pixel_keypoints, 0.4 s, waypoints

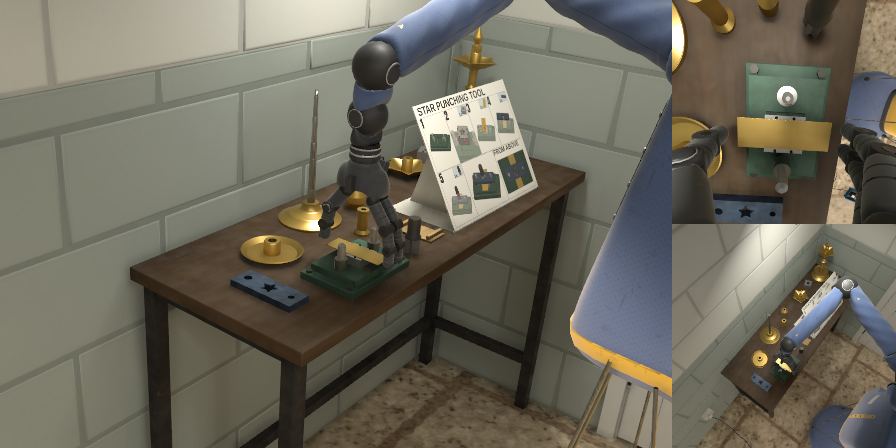R 45 36 1573, -6 91 42, 79 30 -54, 146, tips 0 -85 177, 15 84 178, -15 84 178. Base. Camera 741, 6 -91 -41

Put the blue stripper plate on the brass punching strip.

R525434498490500496554536498t500501500i500499500m500499500 B500500500
